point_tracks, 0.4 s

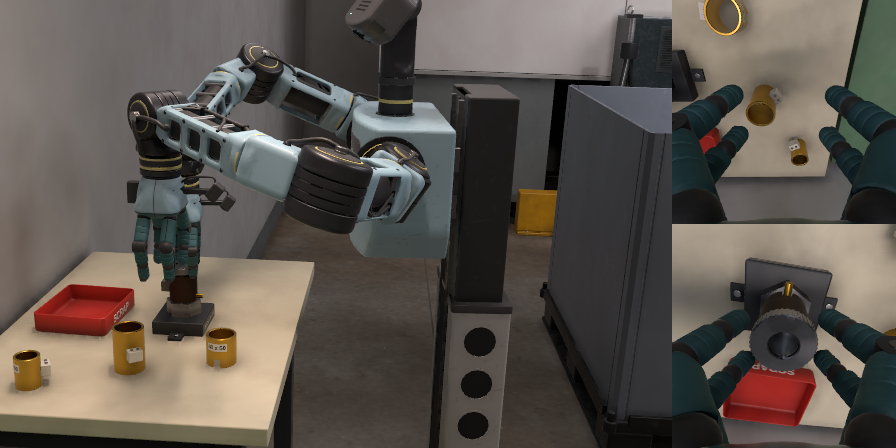R -267 71 1459, -3 96 29, 9 29 -95, 49, tips 18 -33 131, 19 33 131, -19 33 131, -19 -33 130. L -254 58 1226, -3 96 27, -7 27 -96, 59, tips 19 38 131, 19 -38 131, -19 -38 131, -19 38 131. Base. Camera 1450, 3 -96 -28
0: (180.9, 197.0, 1.424)
1: (184.2, 256.8, 1.492)
2: (181.0, 270.0, 1.426)
3: (0.018, -0.033, 0.131)
4: (0.019, 0.033, 0.131)
5: (-0.019, 0.033, 0.131)
6: (-0.019, -0.033, 0.130)
10: (160.4, 183.3, 1.194)
11: (155.3, 271.5, 1.188)
12: (169.8, 254.5, 1.264)
13: (0.019, 0.038, 0.131)
14: (0.019, -0.038, 0.131)
15: (-0.019, -0.038, 0.131)
16: (-0.019, 0.038, 0.131)
base: (0.000, 0.000, 0.000)

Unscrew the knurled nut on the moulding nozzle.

0: (181.2, 196.9, 1.425)
1: (185.4, 256.7, 1.492)
2: (179.4, 269.8, 1.426)
3: (0.019, -0.032, 0.131)
6: (-0.019, -0.032, 0.130)
10: (160.4, 183.3, 1.194)
11: (155.3, 271.5, 1.188)
12: (169.8, 254.4, 1.265)
